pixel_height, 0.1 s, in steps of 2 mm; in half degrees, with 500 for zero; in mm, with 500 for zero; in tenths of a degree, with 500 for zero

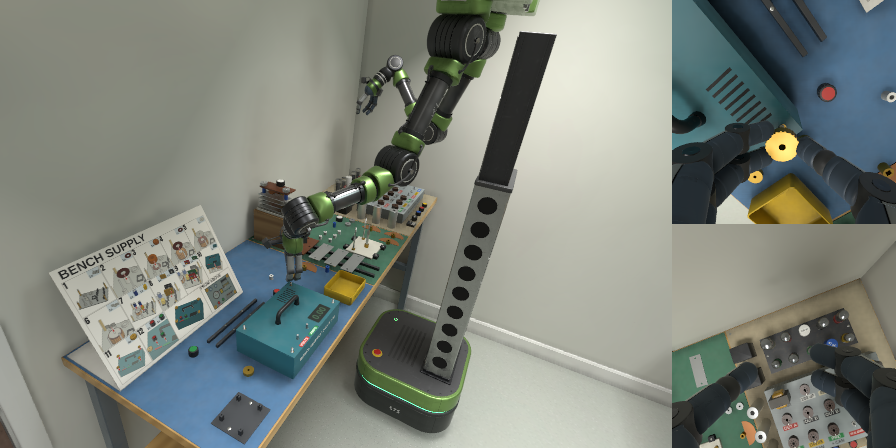R 153 313 1775, -31 93 21, 67 6 74, 42, tips 0 -30 145, 12 29 147, -12 29 146. L -75 635 893, 0 100 0, -32 0 95, 16, tips 0 18 145, 12 -16 147, -12 -15 146. Base. Camera 1556, 4 46 89, 100 -9 0

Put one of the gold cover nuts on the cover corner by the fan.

R362110621500500500499t500500500i500500500m500500500 L290276454500500500485t500490497i500508497m500507498 B500500500
